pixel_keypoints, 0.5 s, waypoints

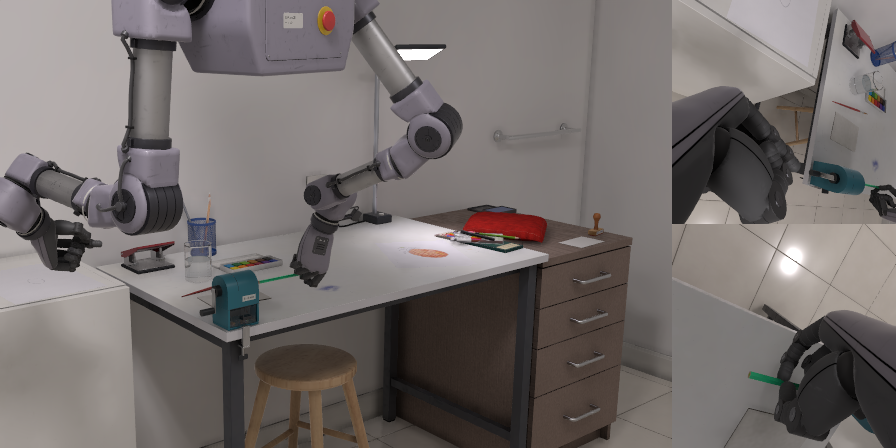R -81 113 2085, -53 43 73, 7 88 -46, 0, tips 14 44 108, 22 58 110, 5 45 63, -12 43 56, -28 41 51. L -468 42 1747, 85 16 51, 50 -55 -67, 0, tips 21 -44 80, 20 -47 125, 5 -44 74, -11 -40 67, -27 -38 59. Base. Camera 660, 1 -97 -22

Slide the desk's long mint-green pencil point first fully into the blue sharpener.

R488540497t505515491i499485490m500500500r500500500l500500500 L199517500t500500500i500500500m500500501r500500500l500500500
